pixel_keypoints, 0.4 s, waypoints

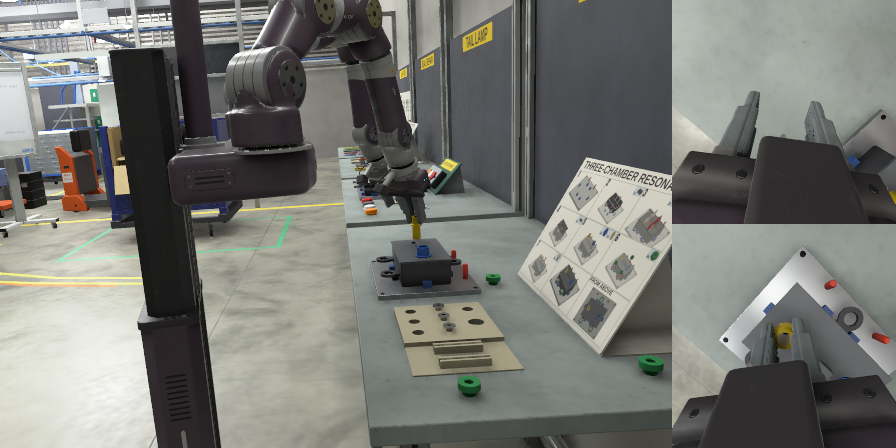R 196 -17 1328, 29 82 50, 81 7 -58, 18. L 172 -60 1546, 40 81 43, 59 13 -80, 50. Base. Camera 410, -7 -98 -21

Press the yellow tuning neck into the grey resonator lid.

R567428502574490498581492506 L544413500 B500500500
